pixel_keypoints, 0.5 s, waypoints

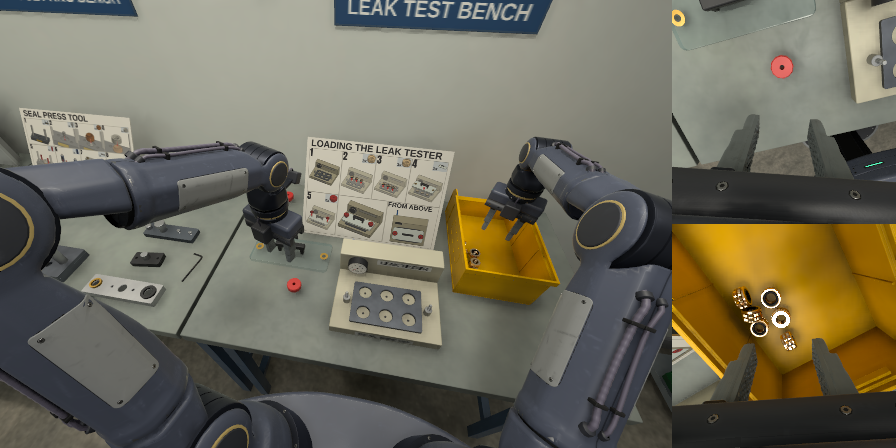R 420 15 730, 0 68 73, 79 45 -42, 50. L -122 59 619, 0 68 74, 86 37 -34, 44. Base. Camera 702, 0 -68 -74

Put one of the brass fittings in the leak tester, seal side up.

R671458572643497565661517562 L435481500456547500433530500 B501500501
